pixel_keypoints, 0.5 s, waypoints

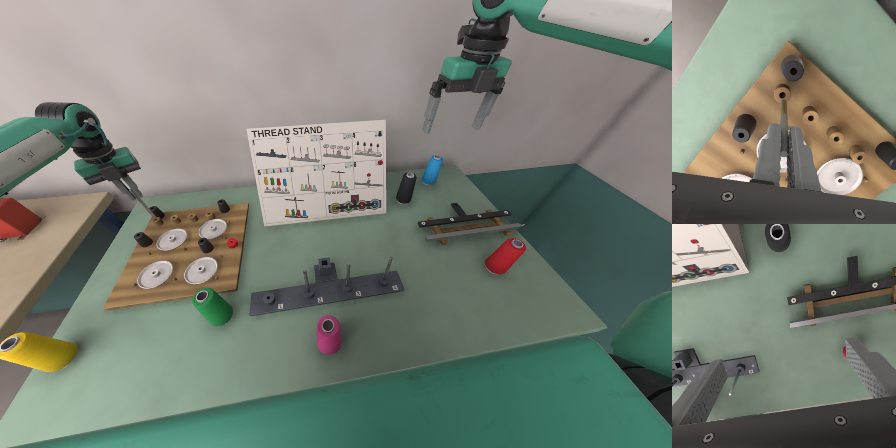R 261 -222 500, 0 67 74, 99 -12 11, 110. L -577 -85 642, 0 66 75, 77 -47 42, 7. Base. Camera 1323, 0 -67 -74

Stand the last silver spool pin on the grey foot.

R640253499588353500642347500 L300417311336477336329482341 B500500500
